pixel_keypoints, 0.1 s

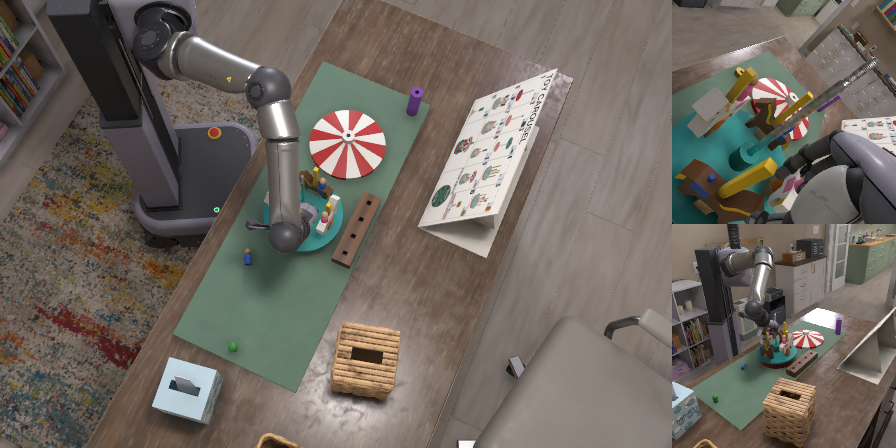R -86 0 1607, -11 33 94, 48 -80 35, 23, tips 13 14 105, 13 63 106, 6 36 55, -8 35 50. Base. Camera 1671, 4 -35 -93

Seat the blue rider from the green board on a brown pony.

R448455466444502467459479467t500499500i500503500m499500505r500499504 B500500500
